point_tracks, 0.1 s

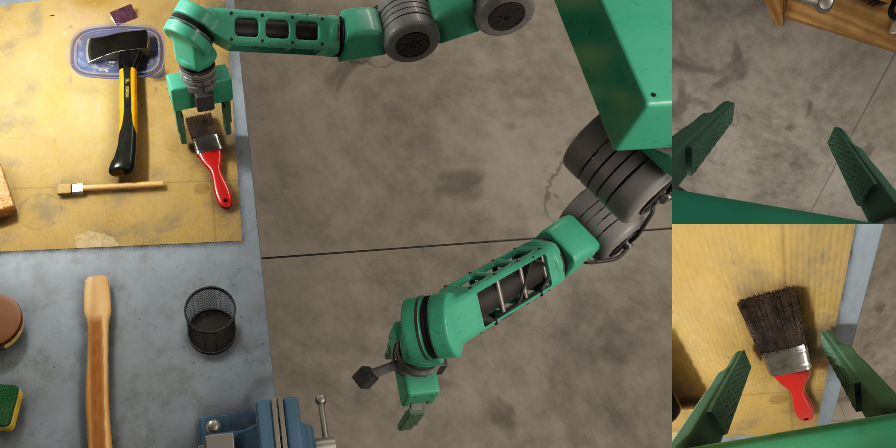R -254 -177 1477, -4 65 76, 94 -23 25, 76. L 99 256 1186, -11 51 85, -14 -86 50, 104. Camera 2105, 11 -51 -85
0: (198.6, 83.5, 1.386)
1: (179.7, 137.2, 1.465)
2: (228.5, 127.1, 1.489)
10: (413.3, 359.7, 1.084)
11: (391.4, 349.9, 1.217)
12: (405.8, 426.5, 1.155)

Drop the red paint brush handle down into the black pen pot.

0: (198.5, 86.9, 1.392)
1: (179.7, 140.2, 1.471)
2: (228.2, 130.2, 1.495)
10: (413.1, 359.7, 1.084)
11: (391.2, 349.9, 1.217)
12: (405.6, 426.5, 1.155)
